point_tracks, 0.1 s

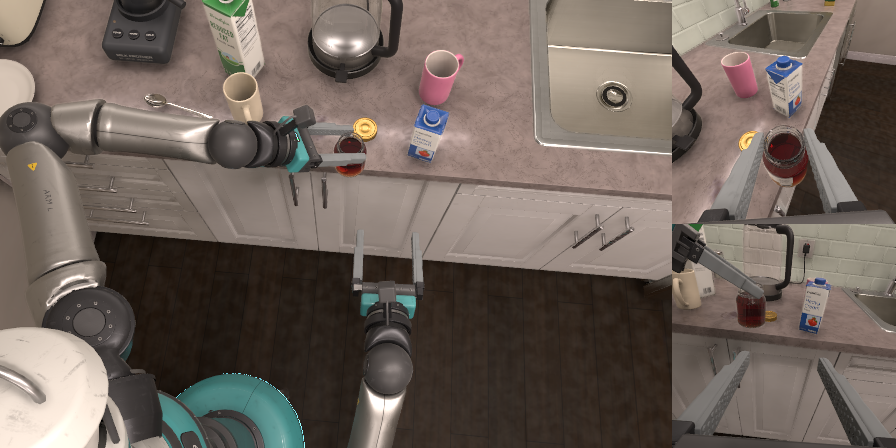R 86 25 914, 6 -78 62, 100 5 -3, 80. L 27 -136 931, 77 -9 63, 36 88 -31, 45. Camera 936, 0 -34 -94
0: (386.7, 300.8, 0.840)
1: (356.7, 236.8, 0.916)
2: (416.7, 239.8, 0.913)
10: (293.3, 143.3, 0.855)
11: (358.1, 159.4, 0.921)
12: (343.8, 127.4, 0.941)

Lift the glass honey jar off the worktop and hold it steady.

0: (386.7, 301.0, 0.840)
1: (356.7, 236.9, 0.916)
2: (416.6, 239.9, 0.913)
10: (305.4, 156.5, 0.848)
11: (369.1, 175.6, 0.912)
12: (360.1, 146.7, 0.929)
